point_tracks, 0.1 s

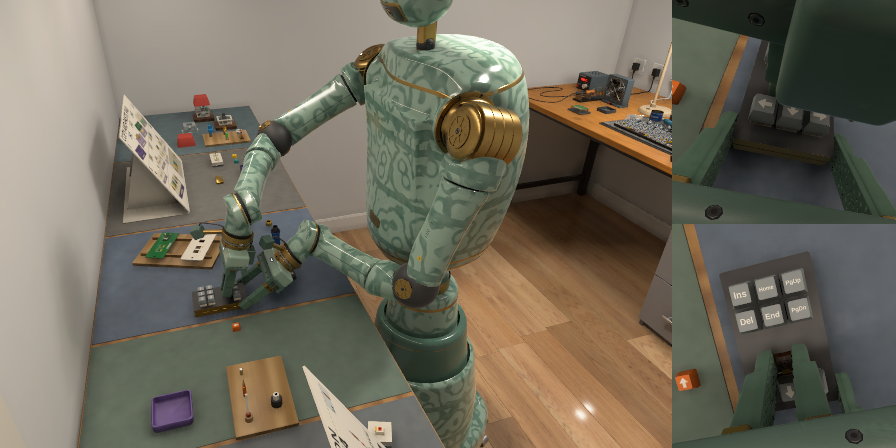R -252 149 1189, -25 87 41, -30 -48 82, 15. L -218 163 1209, -78 62 7, -30 -48 82, 72. Base. Camera 1567, 0 -86 -50
0: (234.6, 242.8, 1.139)
1: (226.5, 292.0, 1.174)
2: (224.6, 283.3, 1.203)
10: (281.6, 261.1, 1.201)
11: (238.8, 281.2, 1.247)
12: (244.9, 304.5, 1.171)
base: (0.000, 0.000, 0.000)

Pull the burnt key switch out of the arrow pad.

0: (234.0, 238.9, 1.133)
1: (225.5, 286.5, 1.175)
2: (224.4, 281.4, 1.192)
10: (281.3, 261.4, 1.200)
11: (238.8, 282.7, 1.242)
12: (244.3, 303.5, 1.175)
